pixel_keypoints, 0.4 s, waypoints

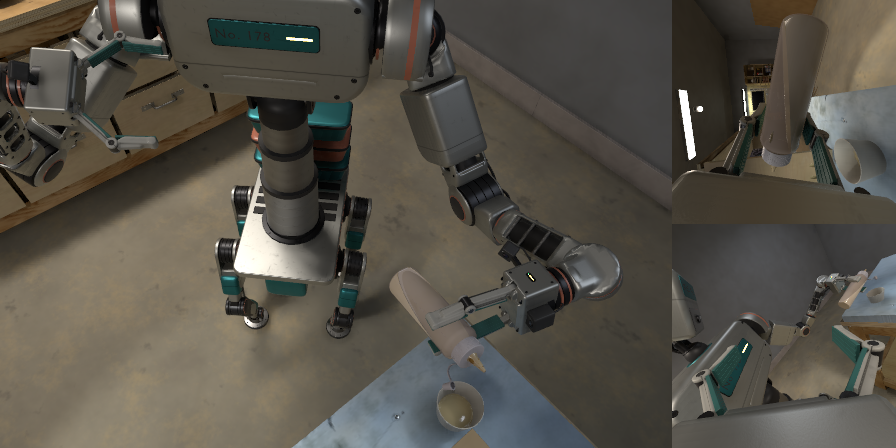R -271 -200 785, 98 2 17, 1 98 -20, 144. L 160 164 777, -94 33 -11, 17 71 68, 57. Camera 885, 1 -58 -81

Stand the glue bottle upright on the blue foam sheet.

R242298500 L692603505631680485617621527
